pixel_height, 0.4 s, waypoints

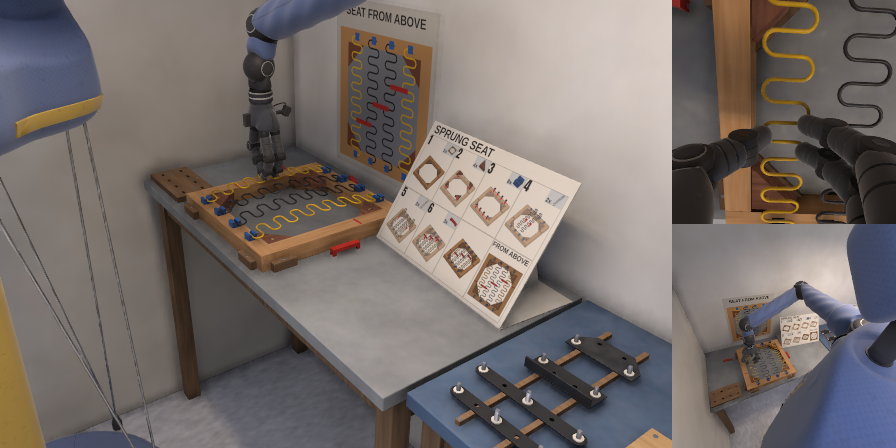R -184 602 1526, 1 100 0, 57 -1 -82, 23, tips 0 -23 177, 15 22 178, -15 23 178. Base. Camera 696, 0 45 89, 100 0 0

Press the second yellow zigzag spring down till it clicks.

R264171085500500500499i500500499m500500500 B500500500
